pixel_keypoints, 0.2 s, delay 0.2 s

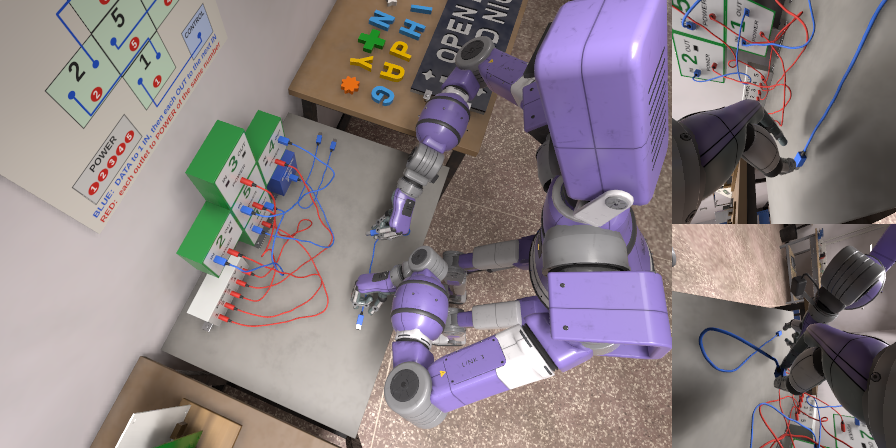R 108 20 1059, -65 37 66, 11 91 -39, 1, tips 15 36 125, 16 59 126, 7 45 63, -10 43 56. L 72 215 1040, -22 83 52, 94 31 -11, 13, tips 15 -27 125, 15 -66 125, 6 -43 74, -10 -40 66. Base. Camera 1094, -1 -36 -93

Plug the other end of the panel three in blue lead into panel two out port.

R575484500539506499540513501t502512496i501489496m500500500r500500500 L535584523531640521517632521t500501500i500500500m500500500r500500500 B500500500
